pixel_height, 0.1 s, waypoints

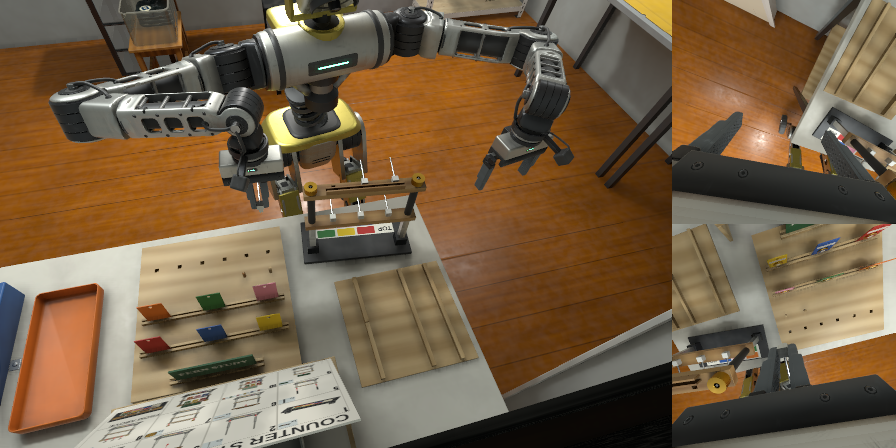R -137 619 476, 1 100 -9, -98 -1 -18, 13. L 395 645 578, 0 100 0, -92 0 -39, 110. Base. Camera 898, 2 83 56, 100 -3 0

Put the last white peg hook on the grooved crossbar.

R288177323500496499487 L501175253500500500500 B500500500
